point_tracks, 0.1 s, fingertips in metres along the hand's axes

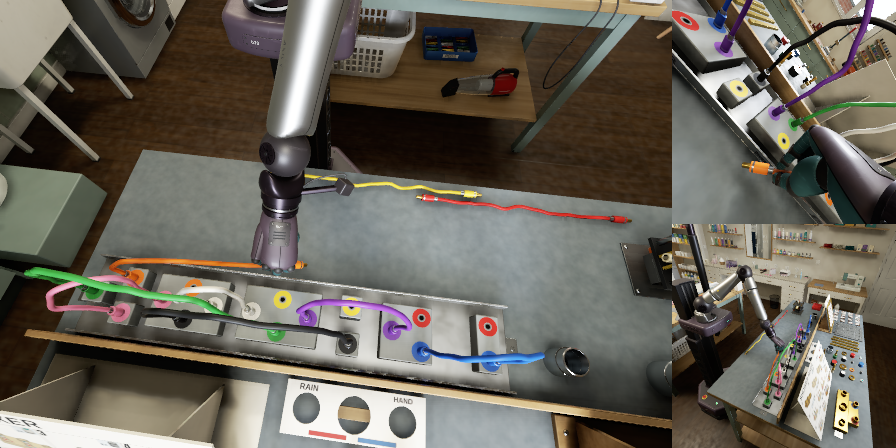R -105 79 603, -21 41 89, 1 91 -42, 0, tips 15 36 126, 16 55 126, 6 45 63, -10 42 56, -22 42 51. Base. Camera 1506, 1 -42 -91
0: (286.2, 241.2, 0.497)
1: (282.1, 258.0, 0.607)
2: (281.5, 267.7, 0.599)
3 thumb: (0.015, 0.036, 0.126)
4 index: (0.016, 0.055, 0.126)
5 middle: (0.006, 0.045, 0.063)
6 ring: (-0.010, 0.042, 0.056)
7 little: (-0.022, 0.042, 0.051)
base: (0.000, 0.000, 0.000)

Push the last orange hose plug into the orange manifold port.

0: (280.9, 208.2, 0.509)
1: (277.6, 230.9, 0.619)
2: (277.3, 240.1, 0.611)
3 thumb: (0.019, 0.070, 0.110)
4 index: (0.023, 0.022, 0.109)
7 little: (-0.021, 0.042, 0.051)
